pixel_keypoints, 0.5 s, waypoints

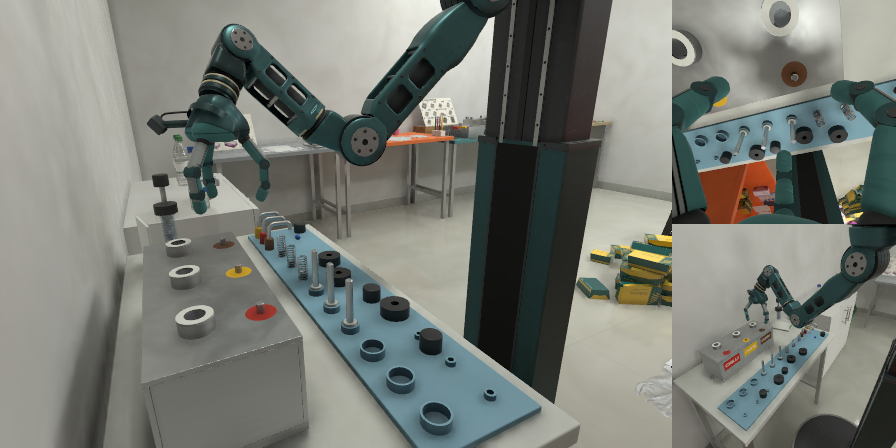R -187 -49 655, 3 95 31, 35 -30 89, 102, tips 0 -64 152, 49 29 153, -50 29 152. Base. Camera 376, -4 -95 -31

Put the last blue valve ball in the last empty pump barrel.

R405359624396462658426447583t500517500i481489500m519489500 B500500500
